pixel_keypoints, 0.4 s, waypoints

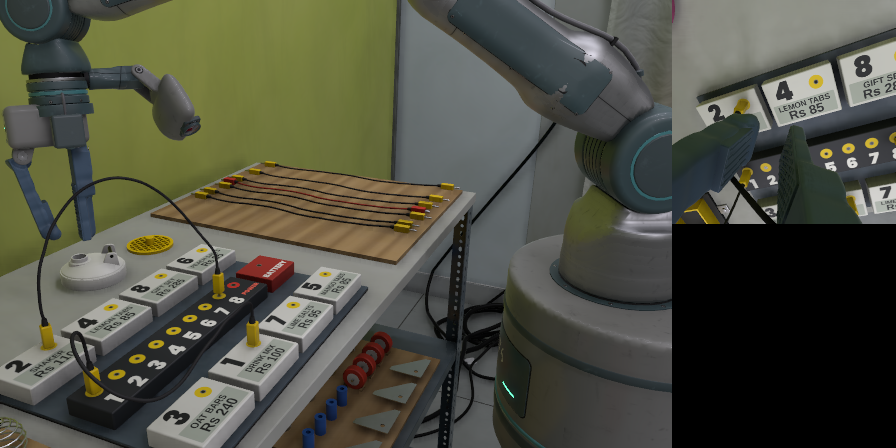R -305 7 734, 6 98 21, 86 -16 48, 21. Base. Camera 1283, 0 -93 -36

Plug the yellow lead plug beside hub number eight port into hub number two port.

R343340593330481593362480570 B500500500
